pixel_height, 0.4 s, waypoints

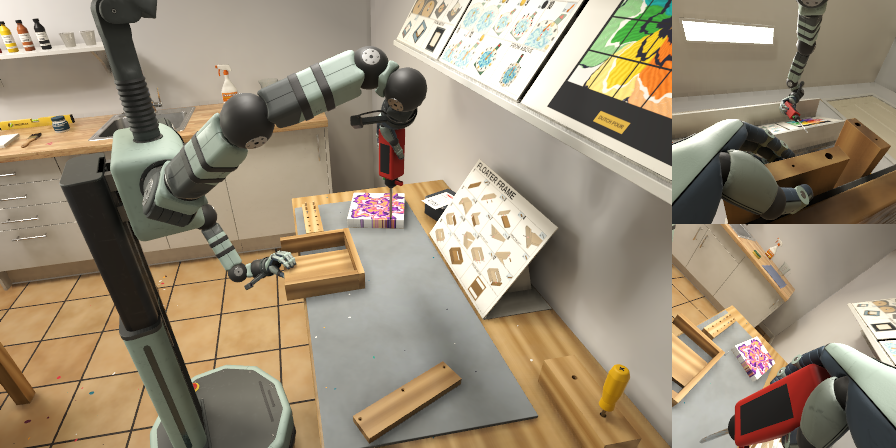R 82 343 832, -2 99 15, -6 -15 99, 25, tips -16 18 97, 18 51 103, 7 61 105, -11 61 102. L -199 795 1025, 72 7 -69, -10 100 -1, 27, tips 13 -19 104, 17 -59 105, 4 -57 105, -10 -58 102. Base. Camera 816, -3 53 85, 100 7 0

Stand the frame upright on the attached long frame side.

R384151474500500500485t525547481i499479489m499484494r502492498 L287270021500500499489t499496500i500506500m500508500r500509500 B500500500
